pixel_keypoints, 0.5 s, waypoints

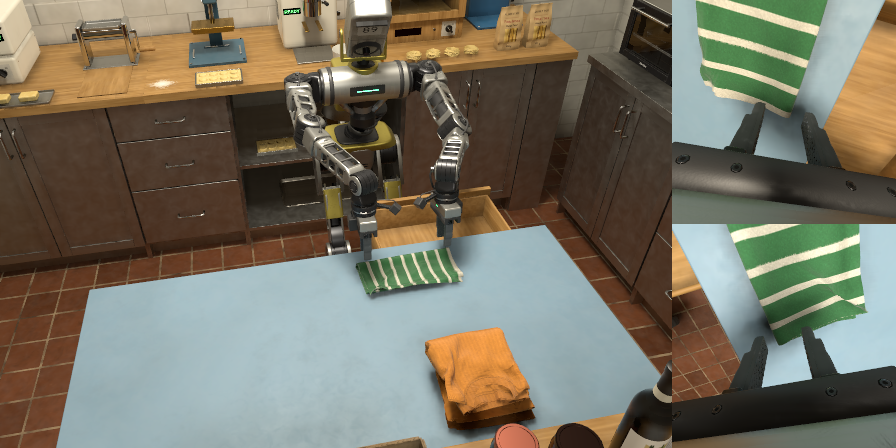R 83 75 1600, 6 87 49, 14 48 -87, 40. L 307 38 1641, 5 87 49, -21 -47 86, 43. Base. Camera 1932, -2 -79 -62

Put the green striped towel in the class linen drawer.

R527485498526534498532550498 L609465498602513498610529498 B500500500
